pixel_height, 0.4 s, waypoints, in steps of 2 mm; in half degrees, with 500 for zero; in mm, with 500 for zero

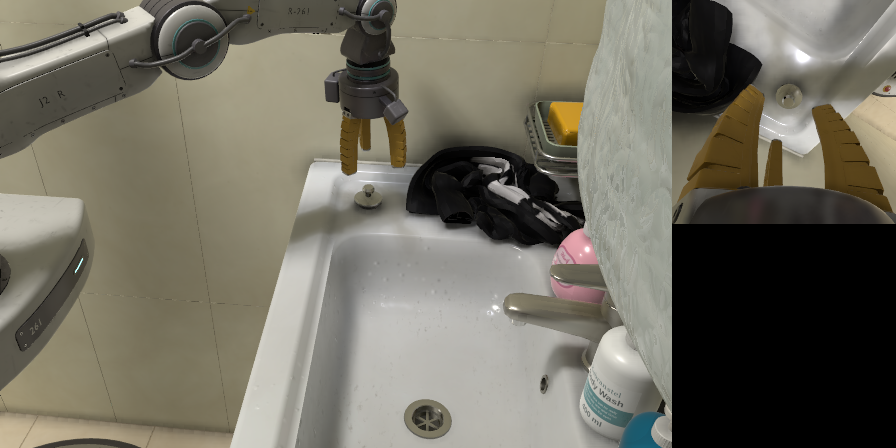R 55 524 906, 6 100 4, -77 7 -63, 65. Camera 1410, 0 58 81, 100 0 0

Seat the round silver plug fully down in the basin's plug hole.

R369172432500500500472
